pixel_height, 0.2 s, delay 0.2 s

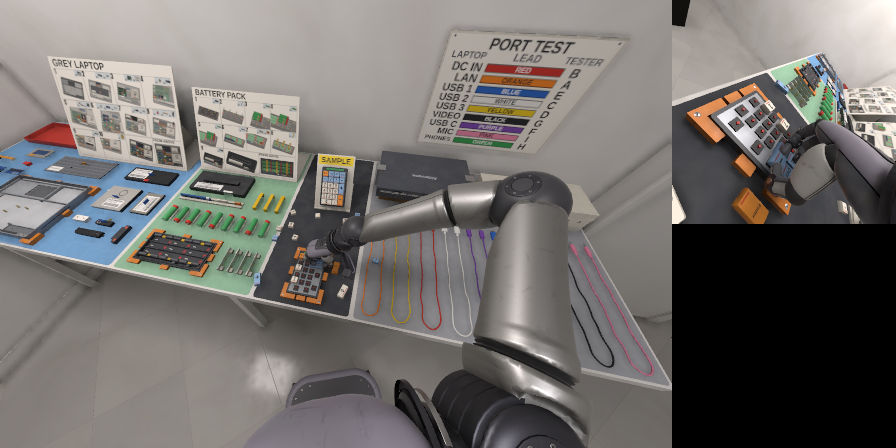R -50 584 305, 0 100 0, -98 0 21, 6, tips 15 24 91, 15 50 92, 6 37 56, -8 35 50. Base. Head -8 52. Camera 609, 0 79 61, 100 0 0

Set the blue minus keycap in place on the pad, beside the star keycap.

R318262032497500492502t500498500i500502500m500500500r500500500 B500500500
